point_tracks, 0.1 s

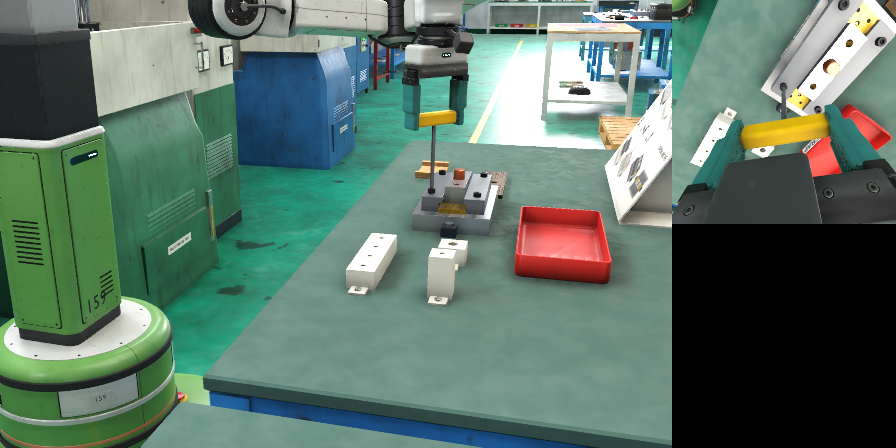R 165 -175 1215, 1 95 31, 86 -16 48, 83. Base. Camera 398, -1 -95 -31
0: (435.9, 45.1, 1.178)
1: (408.4, 121.6, 1.191)
2: (457.5, 115.8, 1.240)
base: (0.000, 0.000, 0.000)

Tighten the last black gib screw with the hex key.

0: (436.2, 43.4, 1.177)
1: (419.5, 121.2, 1.179)
2: (447.0, 113.2, 1.250)
